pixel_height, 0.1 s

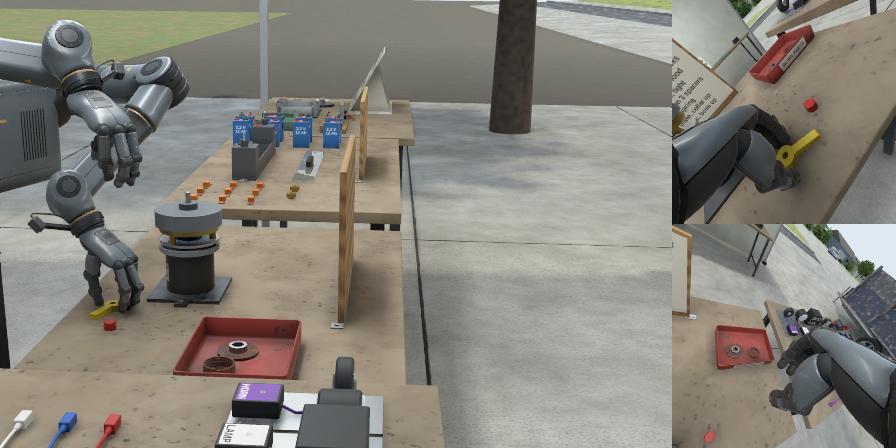R -346 298 1352, 1 100 0, 69 -1 -73, 33, tips 17 22 123, 26 71 124, 6 71 124, -13 40 67. L -410 574 1512, 0 100 0, -91 0 42, 44, tips 17 -17 124, 26 -77 125, 6 -77 125, -13 -40 66. Base. Camera 591, 0 27 96, 100 -1 0

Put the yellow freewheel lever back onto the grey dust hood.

R116174292500500500499t500500500i500500500m500500501r500500500 L111300016500500500494t500496500i499504500m500504500r500500500 B500500500
